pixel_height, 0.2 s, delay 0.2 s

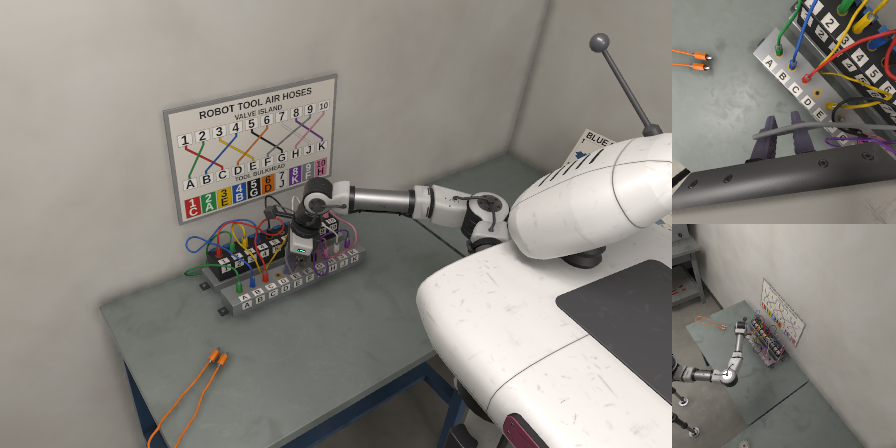R -66 876 1004, -30 95 5, -5 -7 100, 21. Base. Camera 1025, 3 60 80, 100 -6 0

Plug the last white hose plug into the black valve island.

R284265153499499501504 B500500500
